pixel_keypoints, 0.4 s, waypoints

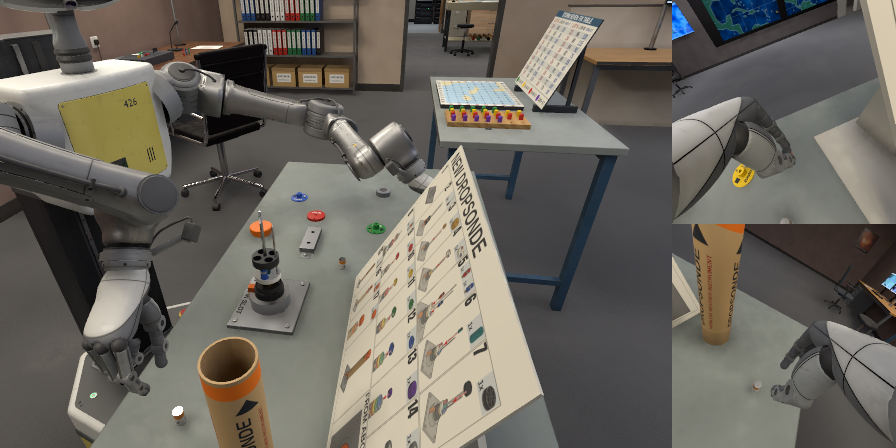R -257 206 562, 18 87 46, -18 48 -86, 16, tips 15 28 134, 16 74 135, 7 47 81, -11 44 71. L 225 34 885, 0 97 23, -98 -4 17, 2, tips 17 -39 134, 17 -64 135, 7 -49 68, -11 -47 60. Base. Camera 566, -1 -86 -52

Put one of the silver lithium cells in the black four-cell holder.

R280619500322706497310733503t501500500i500499499m500499500r500500500 L535409489529491489537492490t501484494i502516494m500500500r500500500
